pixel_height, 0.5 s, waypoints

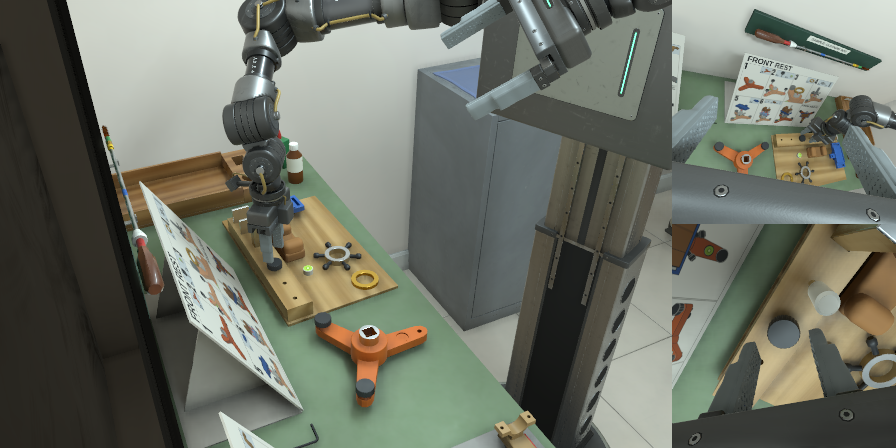R -143 751 1025, 0 100 0, 31 0 95, 44. L 141 252 679, -82 56 10, -12 -34 93, 110. Base. Camera 843, -1 56 83, 100 2 0

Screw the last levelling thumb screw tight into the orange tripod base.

R274262056 L465069590 B500500500
